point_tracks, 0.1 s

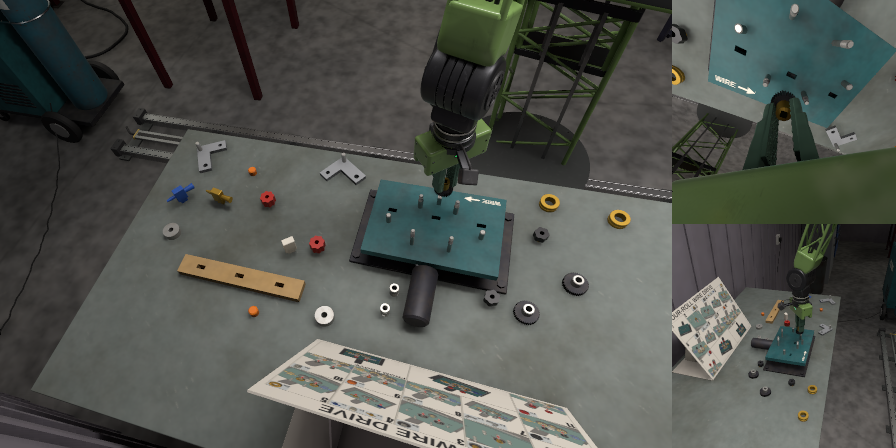R 195 -68 817, 10 53 84, -91 39 -14, 17. Base. Camera 1648, -10 -53 -84
0: (450.8, 140.4, 0.716)
1: (451.7, 181.9, 0.820)
2: (434.0, 189.5, 0.815)
base: (0.000, 0.000, 0.000)

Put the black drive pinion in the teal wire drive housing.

0: (450.5, 140.6, 0.716)
1: (449.0, 183.1, 0.819)
2: (436.1, 188.7, 0.815)
base: (-0.007, 0.028, -0.038)
